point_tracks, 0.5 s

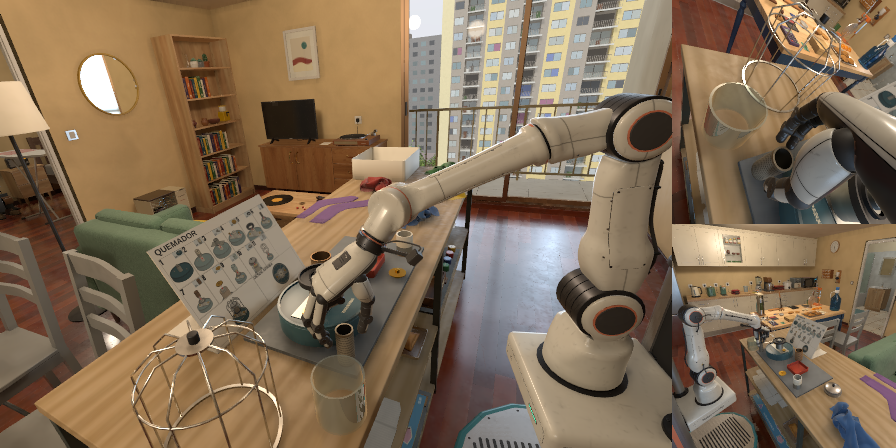R 17 233 730, 9 91 41, -95 20 -23, 60, tips 21 25 177, 33 106 178, 9 106 178, -14 59 84, -31 57 76. Camera 1426, -8 -91 -40
0: (338.4, 284.0, 0.681)
1: (360.0, 325.1, 0.740)
2: (325.2, 335.0, 0.721)
3: (0.021, 0.025, 0.177)
4: (0.033, 0.106, 0.178)
5: (0.009, 0.106, 0.178)
6: (-0.014, 0.059, 0.084)
7: (-0.031, 0.057, 0.076)

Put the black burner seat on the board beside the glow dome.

0: (336.7, 267.0, 0.667)
1: (372.5, 306.5, 0.733)
2: (308.9, 323.9, 0.700)
3: (0.021, -0.008, 0.177)
4: (0.034, 0.139, 0.178)
5: (0.009, 0.139, 0.178)
6: (-0.014, 0.058, 0.093)
7: (-0.030, 0.056, 0.083)
